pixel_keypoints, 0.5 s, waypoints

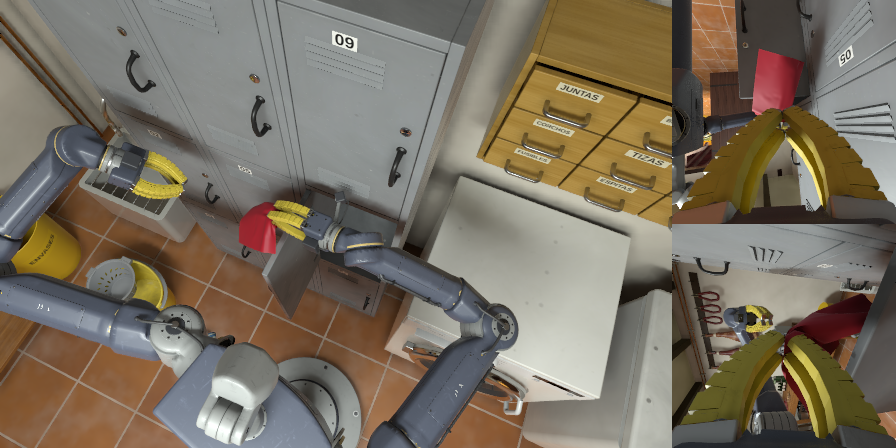R -145 -29 1035, -86 -36 35, 17 46 87, 0. L -370 -88 1054, 82 34 46, 16 -91 38, 0. Camera 2229, -1 -39 -92

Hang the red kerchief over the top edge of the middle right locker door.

R510533524465503519468511525 L296415500348437501344452499
